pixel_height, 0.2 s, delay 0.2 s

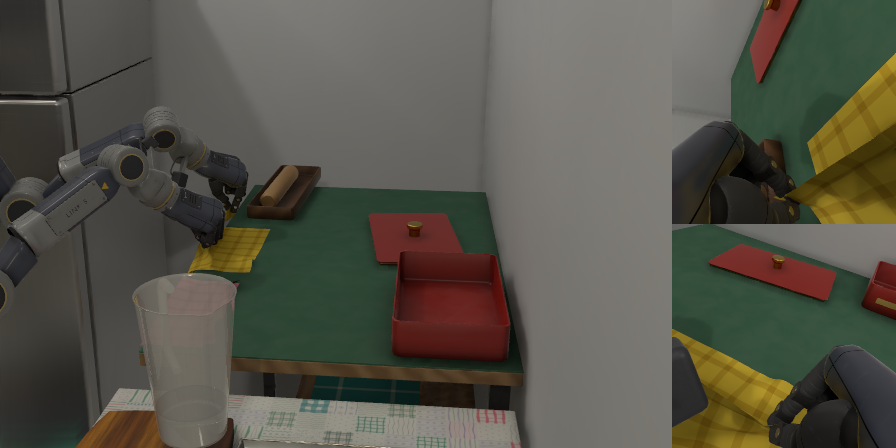R -235 537 1468, 2 89 45, 100 -5 5, 0, tips 13 43 125, 19 51 126, 6 45 62, -10 43 56, -22 42 51. L -215 536 1675, -1 88 48, -99 5 -11, 0, tips 13 -42 125, 20 -50 126, 6 -45 63, -10 -43 56, -22 -42 51. Base. Camera 590, 0 32 95, 100 0 0

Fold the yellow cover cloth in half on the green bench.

R230256024500500502501t503513495i501488495m500500500r500500500l500500500 L251219026500501502501t503487496i499514494m500500501r500500500l500500500 B500500500
